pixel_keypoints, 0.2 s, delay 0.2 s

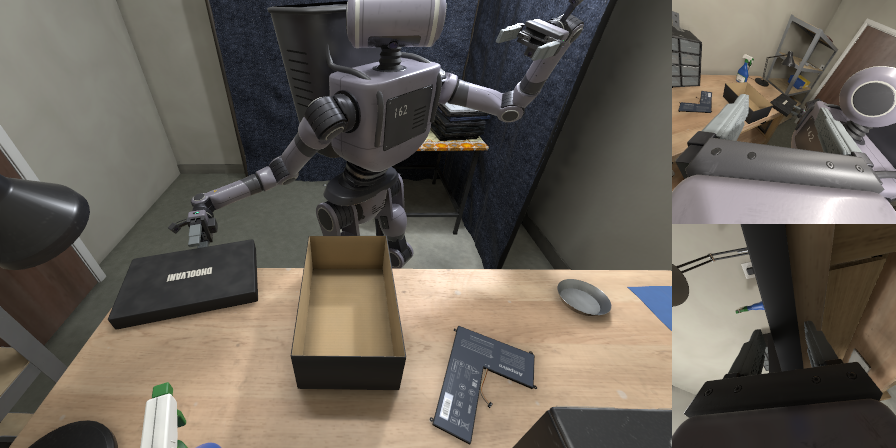R -387 74 865, 23 66 -71, 0 73 68, 56. L 448 -438 751, -82 42 -39, -57 -68 47, 94. Camera 599, -3 -79 -61

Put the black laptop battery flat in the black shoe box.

R364488509358509498370548530
